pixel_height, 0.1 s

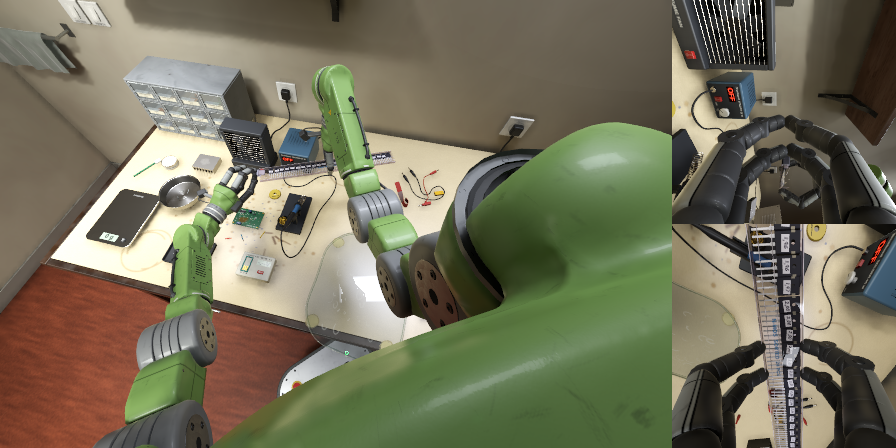R -5 622 563, 1 100 0, -17 0 98, 37, tips 17 -27 145, 18 26 145, -18 27 146, -18 -27 146. L -260 626 533, 43 0 91, 0 -100 0, 0, tips 18 7 146, 18 -6 146, -18 -3 143, -18 10 146. Head -32 60. Camera 842, 0 87 49, 100 0 0

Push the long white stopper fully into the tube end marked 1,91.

R333163220500500500485t501537482i500452471m500451470r500550469 L249171215500500500501t500498499i500504498m500498502r500496499
